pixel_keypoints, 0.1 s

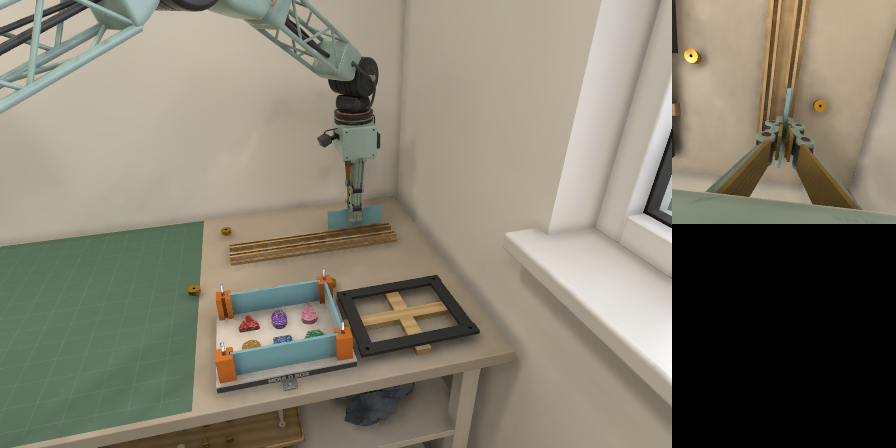R 47 -31 1154, 3 87 49, -21 -47 86, 5. Base. Camera 1404, -3 -87 -48

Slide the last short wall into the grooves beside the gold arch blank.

R512411475513479479512474474 B500500500
